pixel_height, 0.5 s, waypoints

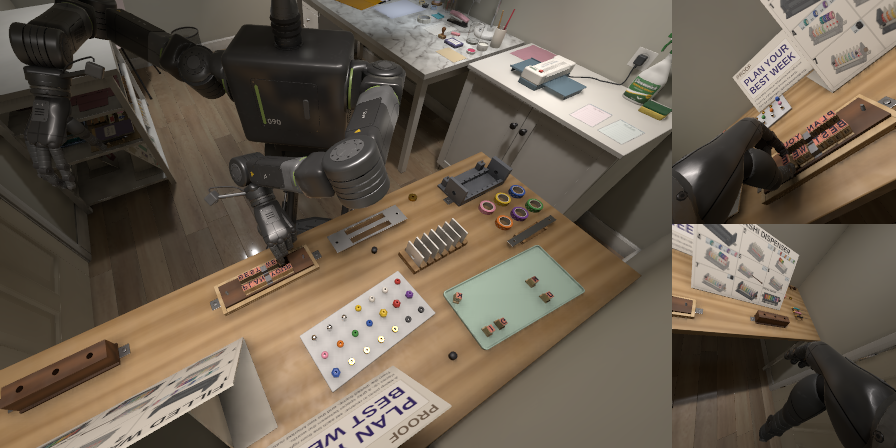R -548 453 494, 0 100 0, -16 0 -99, 96, tips 15 -12 123, 21 106 124, 4 106 125, -13 107 122, -28 104 102. L -141 651 377, 11 97 -21, -47 23 85, 2, tips 16 -36 124, 16 -61 125, 7 -45 63, -10 -43 56, -22 -42 51. Base. Camera 694, 0 81 59, 100 0 0

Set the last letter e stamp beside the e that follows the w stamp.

R084163241t500500500i500500500r500500500 L277256039500500500498t501489496i502512497r500500500l501500500 B500500500
